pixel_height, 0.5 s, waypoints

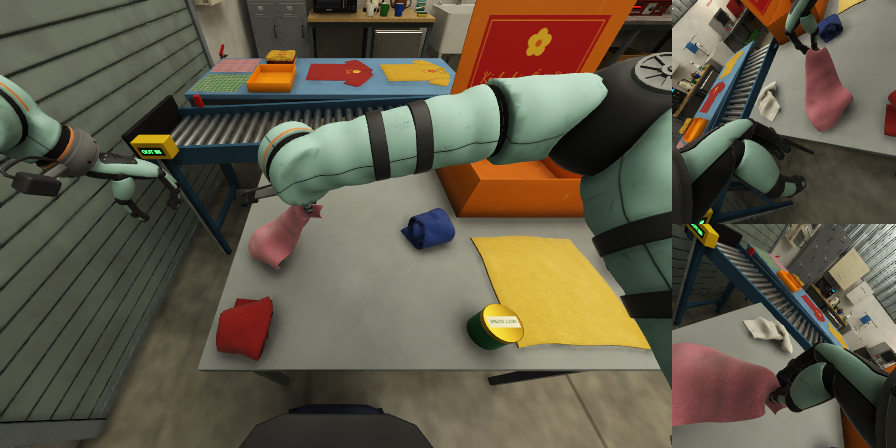R -54 325 319, 0 100 5, 0 -5 100, 0, tips 11 30 104, 18 42 105, 4 44 107. L -312 289 272, -10 99 -14, -56 -17 -81, 34, tips 13 -16 104, 18 -62 105, 3 -63 105. Base. Head 0 36. Camera 472, 0 77 64, 100 0 0

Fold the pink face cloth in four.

R312205140500500500499t508540475i498476484m501482489 L159209181500499500499t500500500i500501500 B500500500
